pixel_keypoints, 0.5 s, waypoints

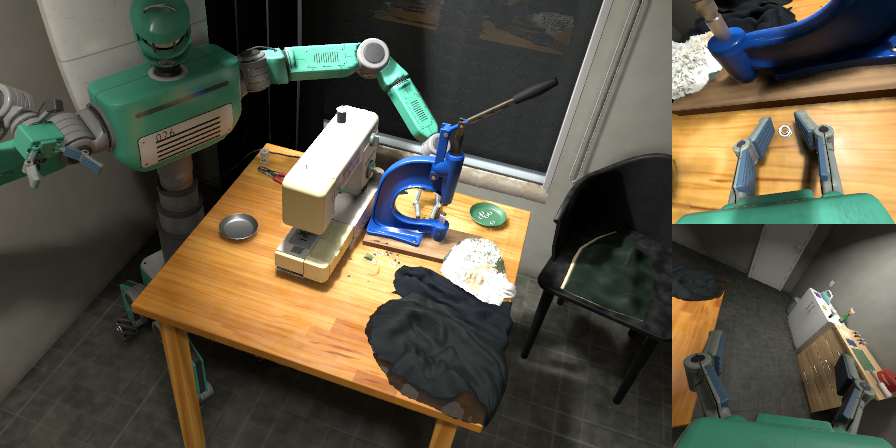R -509 -89 1215, 68 69 -26, -55 25 -80, 116. L 266 -27 1895, -18 96 -23, -98 -16 11, 28. Base. Camera 1232, 5 -75 -66

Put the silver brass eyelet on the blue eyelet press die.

R201368500266420500203440500 L593429500582484499592486500 B500500500
